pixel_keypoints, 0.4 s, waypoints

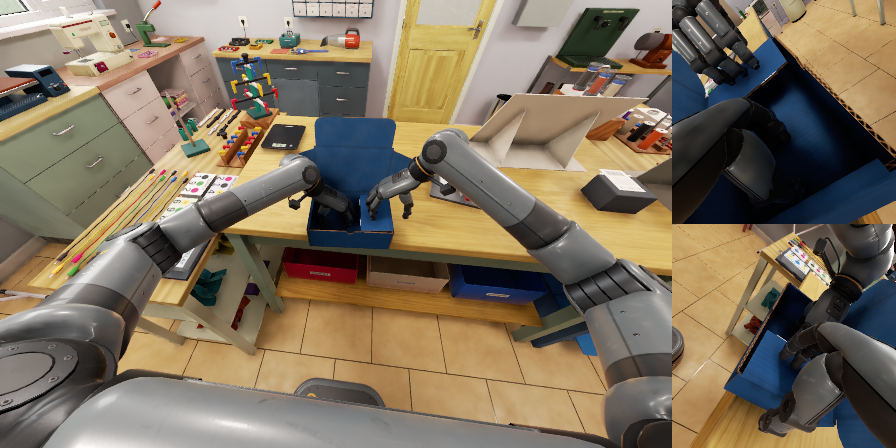R 150 -28 625, 9 65 75, -99 -4 15, 69, tips 17 4 124, 28 91 125, 6 89 124, -16 89 121. L -1 -2 712, 0 64 77, -100 -2 2, 50, tips 17 -14 124, 27 -80 125, 6 -81 124, -16 -81 121. Base. Head 7 50. Camera 563, 0 -64 -77

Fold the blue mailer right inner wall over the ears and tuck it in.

R571444547566493558539485525t500500500i500498500m500501501r500500500 L498464524486503520510505520t499499500i500500500m500500500r500500500
